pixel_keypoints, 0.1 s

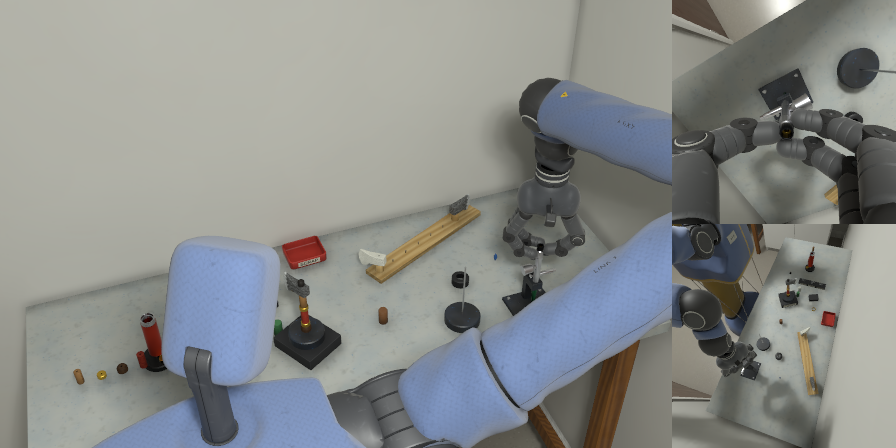R 394 55 1565, 5 77 64, -97 -11 21, 0, tips 0 -13 158, 15 16 161, -15 4 157. Base. Camera 1211, -5 -77 -64

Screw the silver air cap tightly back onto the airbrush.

R710468499706544498700539500t500506496i500492496m500500500 B500500500
